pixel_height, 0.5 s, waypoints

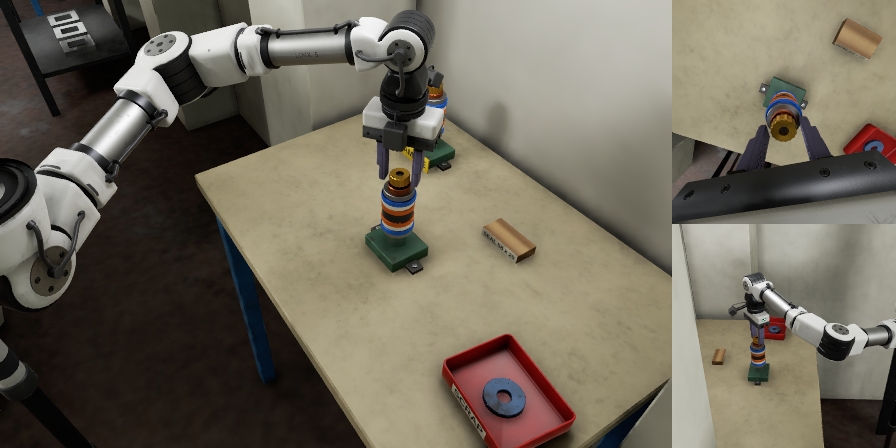R 80 538 672, 0 100 0, 91 0 -40, 43. Base. Camera 716, -3 69 72, 100 4 0

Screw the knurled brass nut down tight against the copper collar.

R399173179501361499500
